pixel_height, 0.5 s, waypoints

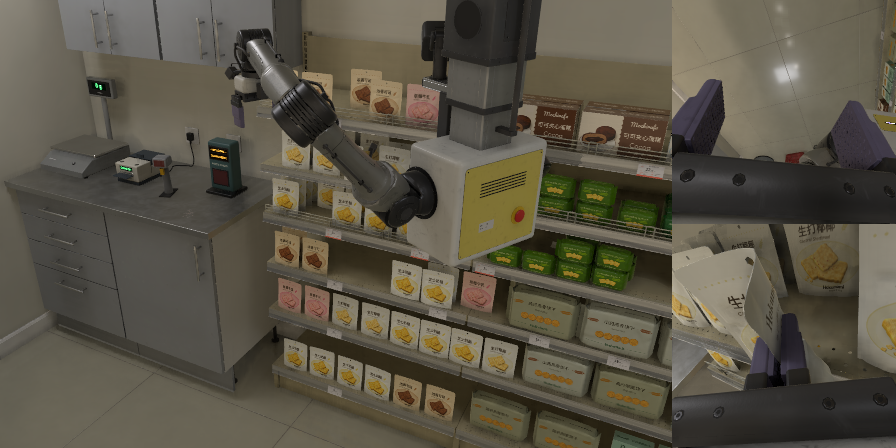R 89 806 2170, -4 2 100, 99 13 3, 2. L -190 436 1504, 0 100 0, 83 0 55, 94. Base. Camera 1342, 0 43 90, 100 1 0

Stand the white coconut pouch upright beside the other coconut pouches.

R364161526500500500498 L258117906 B500500499
